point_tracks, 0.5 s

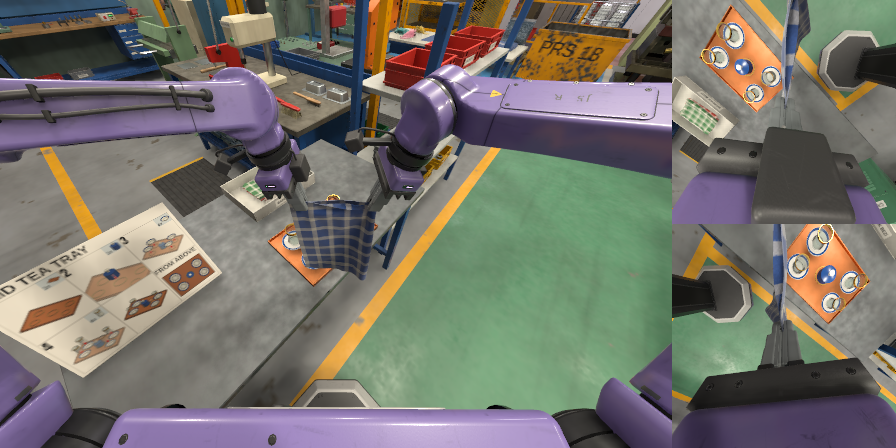R 80 -42 464, -25 53 81, -13 -85 51, 3. L -74 -43 465, 21 53 82, -13 85 -51, 3. Base. Head 0 50. Camera 1543, 0 -64 -77
0: (402.2, 158.4, 0.366)
1: (375.0, 207.1, 0.458)
2: (372.6, 198.2, 0.469)
10: (274.3, 157.8, 0.367)
11: (298.3, 206.7, 0.459)
12: (300.6, 197.9, 0.471)
base: (0.000, 0.000, 0.000)
head: (0.002, 0.872)

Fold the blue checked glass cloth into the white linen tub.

0: (401.9, 158.4, 0.365)
1: (374.7, 206.6, 0.458)
2: (372.6, 198.8, 0.468)
10: (273.9, 157.9, 0.366)
11: (298.1, 206.3, 0.460)
12: (300.2, 198.5, 0.470)
base: (0.000, 0.000, -0.280)
